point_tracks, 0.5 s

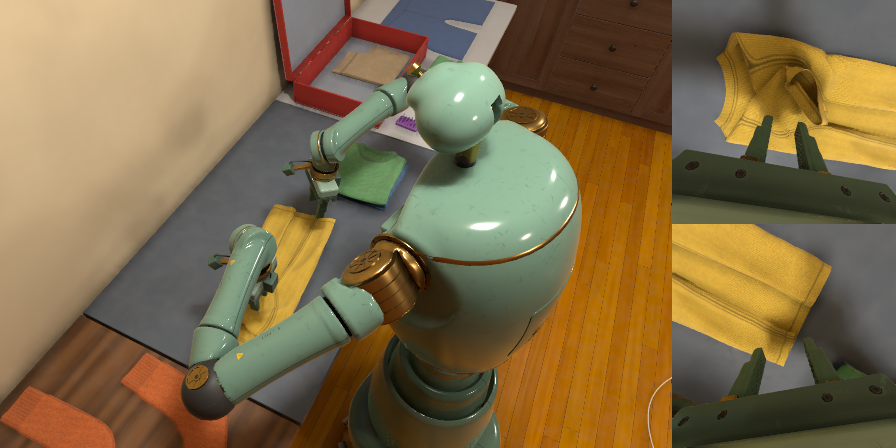R -51 -48 1334, -16 61 77, -33 -77 54, 50. L -175 169 1167, -6 60 80, 36 -73 58, 30. Base. Camera 1862, 1 -63 -78
0: (321.8, 172.3, 1.241)
1: (319.7, 214.7, 1.314)
2: (311.3, 194.2, 1.353)
10: (254.5, 269.4, 1.071)
11: (262.6, 288.6, 1.181)
12: (252.8, 306.6, 1.152)
base: (0.000, 0.000, 0.000)

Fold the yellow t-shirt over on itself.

0: (325.2, 172.1, 1.245)
1: (320.6, 215.2, 1.316)
2: (317.5, 193.6, 1.360)
10: (254.9, 274.8, 1.093)
11: (266.7, 296.3, 1.198)
12: (253.0, 310.4, 1.174)
